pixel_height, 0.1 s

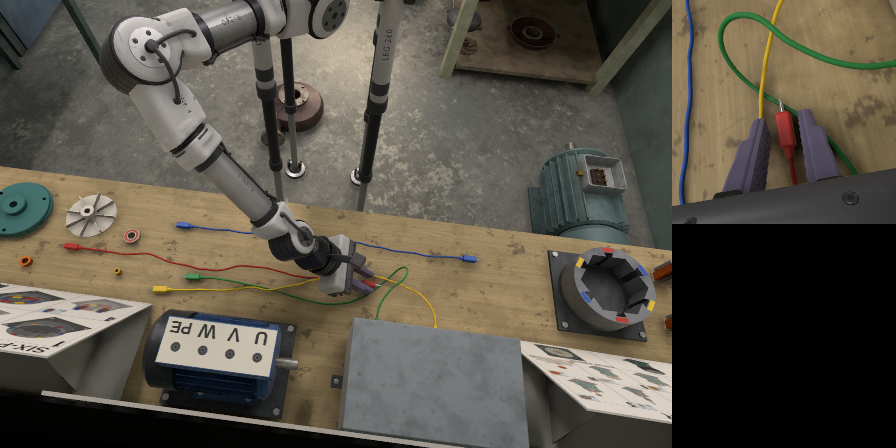R 101 832 296, 68 73 -7, -12 1 -99, 25. Camera 854, 4 89 46, 100 -4 0

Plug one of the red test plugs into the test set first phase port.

R366282016
